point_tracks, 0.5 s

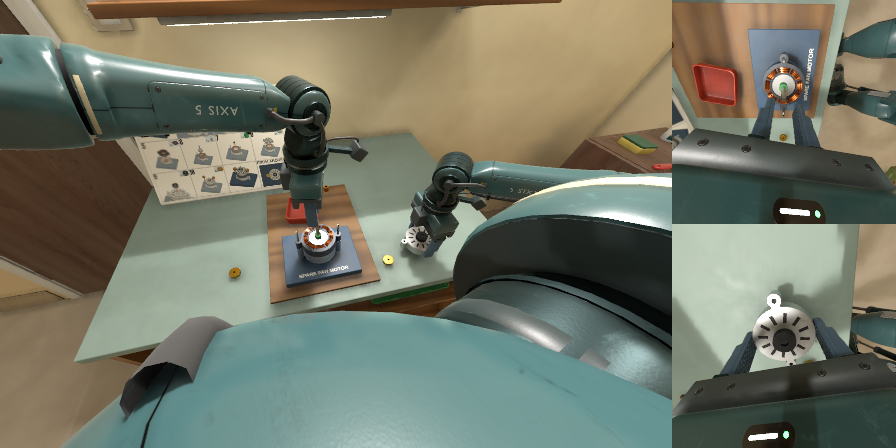R 219 38 581, 0 64 77, 22 75 -63, 77. L -46 -19 455, 0 64 76, 0 76 -64, 26. Base. Head -29 50. Camera 506, 0 -64 -76
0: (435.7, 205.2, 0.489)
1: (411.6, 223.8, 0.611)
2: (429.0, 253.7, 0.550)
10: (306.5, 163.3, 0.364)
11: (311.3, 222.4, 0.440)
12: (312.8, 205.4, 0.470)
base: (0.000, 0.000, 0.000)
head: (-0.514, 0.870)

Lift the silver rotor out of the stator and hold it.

0: (432.6, 211.7, 0.506)
1: (410.7, 229.8, 0.626)
2: (425.6, 256.3, 0.571)
10: (310.0, 162.7, 0.365)
11: (314.4, 221.7, 0.442)
12: (315.7, 204.7, 0.472)
head: (-0.513, 0.869)
